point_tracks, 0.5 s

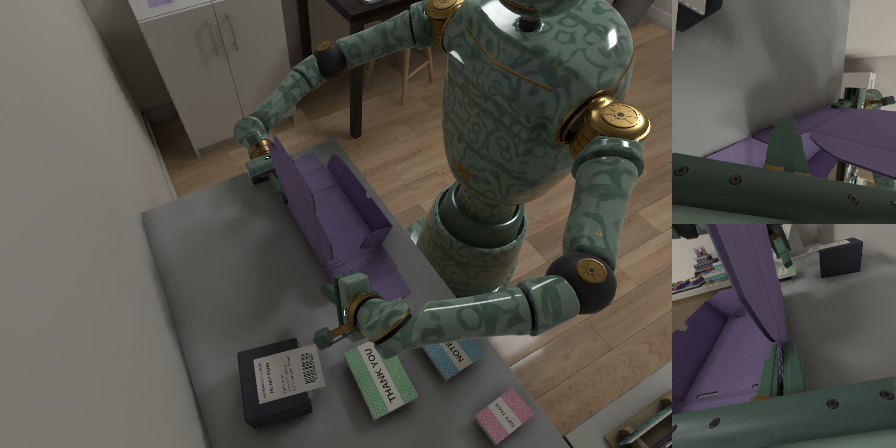R -119 -64 974, 47 83 -30, -88 41 -24, 3. L -15 130 786, -48 -13 87, -13 -97 -21, 0. Base. Camera 799, -3 -57 -82
0: (265.0, 157.6, 1.010)
1: (290.0, 194.7, 0.976)
2: (281.5, 198.3, 0.971)
10: (359.9, 308.7, 0.682)
11: (326.6, 284.7, 0.784)
12: (328.0, 294.2, 0.789)
base: (0.000, 0.000, 0.000)

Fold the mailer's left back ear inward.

0: (265.1, 158.2, 1.011)
1: (289.6, 195.4, 0.978)
2: (282.0, 198.7, 0.973)
10: (363.0, 297.4, 0.732)
11: (330.5, 276.2, 0.833)
12: (331.9, 285.2, 0.838)
